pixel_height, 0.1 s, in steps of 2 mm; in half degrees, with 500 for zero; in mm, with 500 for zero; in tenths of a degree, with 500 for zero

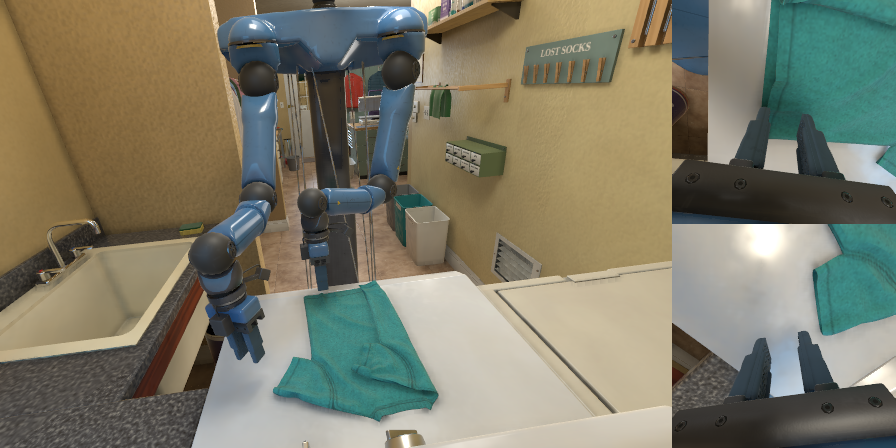R -208 474 466, 13 99 -7, 91 -14 -38, 31. L -73 483 709, 3 99 -12, 15 -13 -98, 31. Base. Camera 1478, -3 40 91, 100 7 0

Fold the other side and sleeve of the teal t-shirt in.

R251359497503497503500 L312286490502503501500 B500500500
